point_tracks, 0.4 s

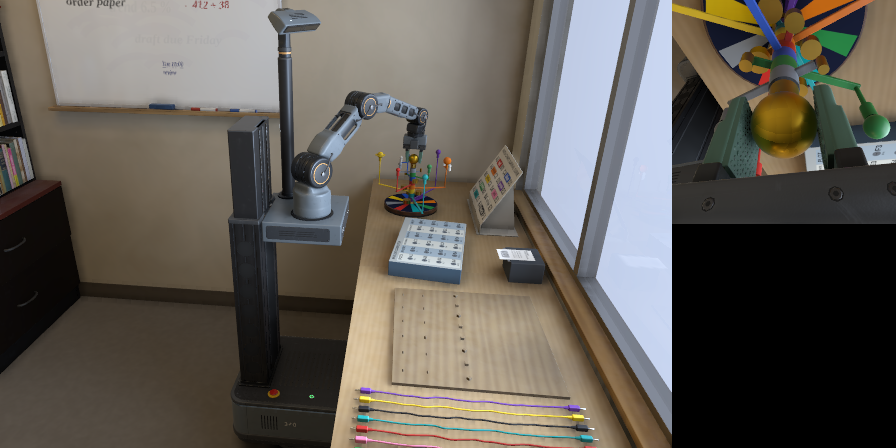R 334 -278 2307, -1 92 40, 98 9 -19, 43. Base. Camera 896, 1 -92 -40
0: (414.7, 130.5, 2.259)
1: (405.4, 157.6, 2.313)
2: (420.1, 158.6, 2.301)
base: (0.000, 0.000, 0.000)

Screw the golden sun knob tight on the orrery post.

0: (414.5, 130.5, 2.259)
1: (409.1, 156.4, 2.330)
2: (416.1, 159.8, 2.285)
